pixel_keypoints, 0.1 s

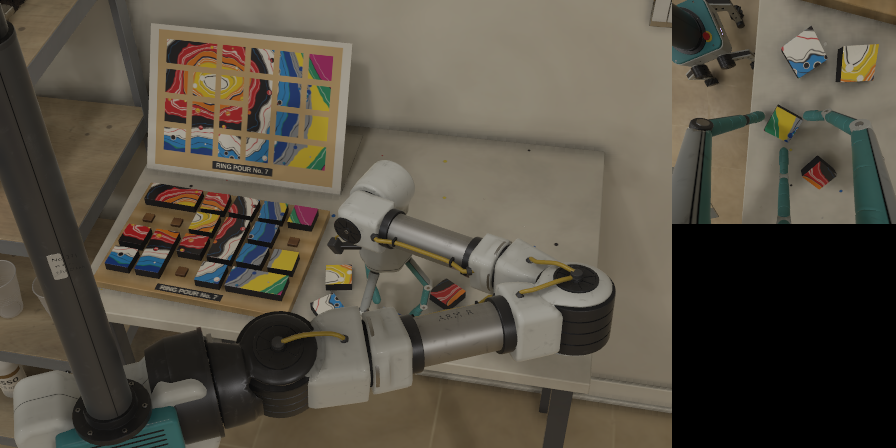R 91 157 1721, 6 71 70, 56 -60 57, 68, tips 0 -40 199, 35 20 200, -35 20 200. Base. Camera 1356, -6 -71 -70

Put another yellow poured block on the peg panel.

R549571506539662508562619503t500508501i492496500m508496500 B500500500
